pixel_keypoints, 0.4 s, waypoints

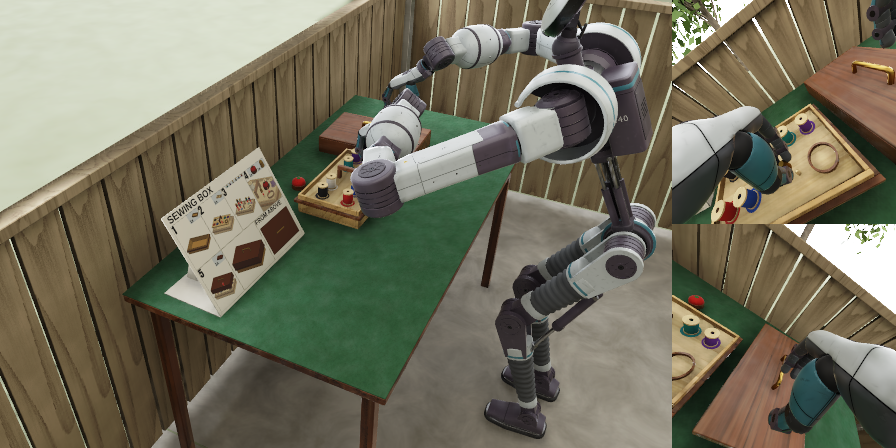R 232 -404 2250, 1 82 58, -88 -26 39, 65, tips 21 15 153, 30 101 154, 6 101 154. L 124 -215 2087, -1 82 58, 88 27 -38, 7, tips 22 -43 153, 30 -73 154, 5 -69 155. Base. Camera 1158, 1 -81 -58

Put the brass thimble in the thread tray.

R562282503573334502549326503t500497500i500503500m500503500 L538361508539410509534408507t500493498i500504498m500503499 B500500500
